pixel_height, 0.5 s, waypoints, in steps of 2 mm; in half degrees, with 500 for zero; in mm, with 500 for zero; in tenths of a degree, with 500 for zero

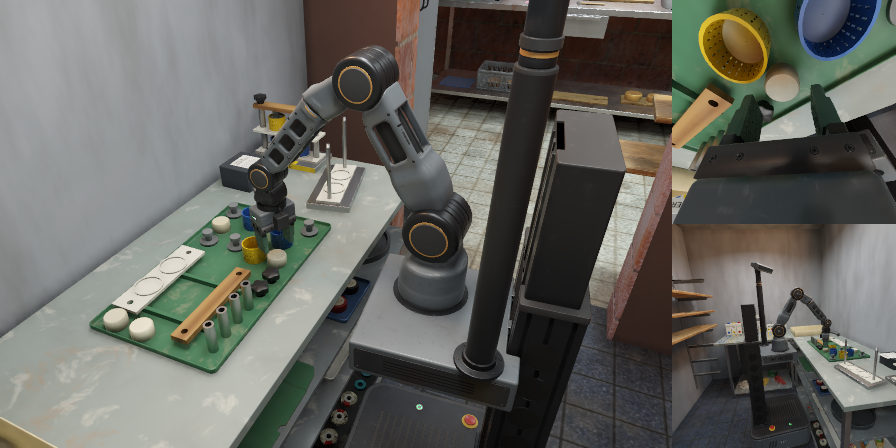R -162 701 1002, 0 100 0, 80 0 61, 60. Base. Camera 1575, -1 55 84, 100 2 0

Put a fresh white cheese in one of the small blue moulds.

R275249423500502501500 B500500500
